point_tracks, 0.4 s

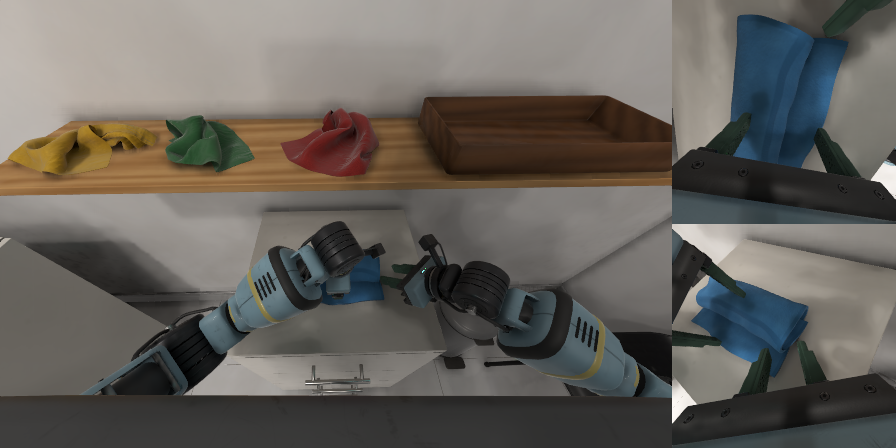R 137 124 557, -50 8 86, 72 -51 46, 37. L 3 130 568, 0 43 90, 4 90 -43, 88. Base. Head 0 49. Camera 1323, 0 -66 -75
0: (433.1, 280.4, 0.454)
1: (383.3, 280.8, 0.544)
2: (397.4, 266.5, 0.570)
10: (336.4, 261.9, 0.459)
11: (337.0, 297.3, 0.545)
12: (335.4, 254.1, 0.591)
base: (0.000, 0.000, 0.000)
head: (0.002, 0.851)

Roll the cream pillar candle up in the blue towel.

0: (433.2, 280.5, 0.454)
1: (383.4, 280.9, 0.544)
2: (397.5, 266.6, 0.571)
10: (336.5, 266.1, 0.451)
11: (336.9, 295.9, 0.547)
12: (335.4, 251.8, 0.582)
head: (0.002, 0.849)
